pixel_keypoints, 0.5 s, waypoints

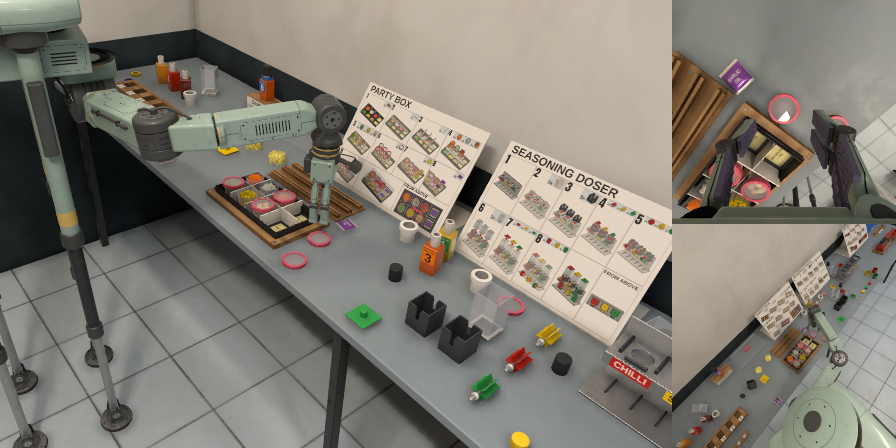R -34 -37 1359, -7 83 55, -15 54 -83, 69. Base. Camera 819, 7 -83 -55

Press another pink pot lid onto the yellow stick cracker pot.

R486438521487487520481517521 B500500500
